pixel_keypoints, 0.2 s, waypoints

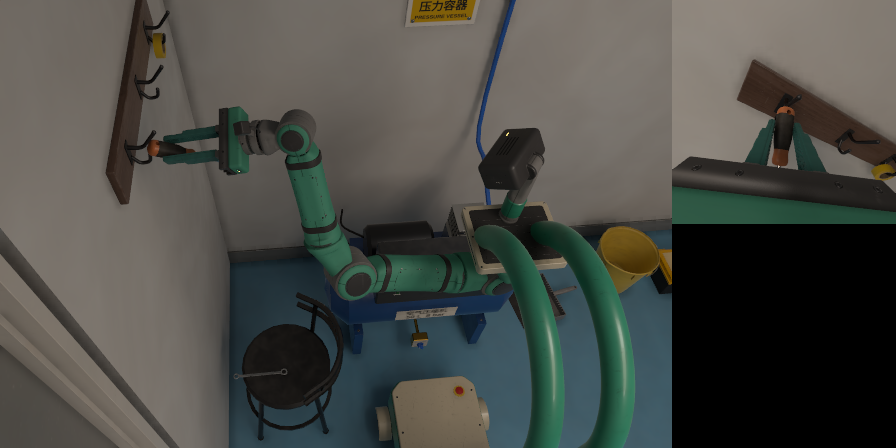R -345 -155 1179, -97 10 22, -5 -97 22, 33. Camera 2543, 2 -58 -82

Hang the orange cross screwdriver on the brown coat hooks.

R386377498334396503333382497
